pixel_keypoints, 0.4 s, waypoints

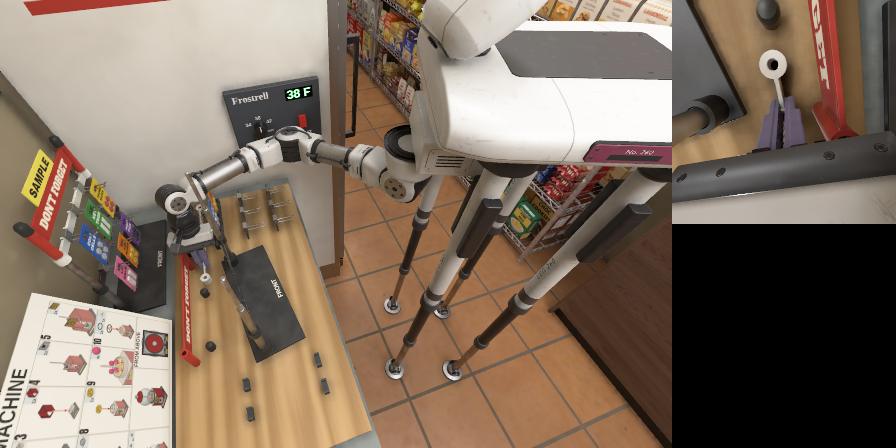R -384 117 904, 9 80 60, -95 25 -19, 4. Base. Camera 1683, -1 -63 -78

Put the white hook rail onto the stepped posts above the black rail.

R324451345350512354343514356 B500500500
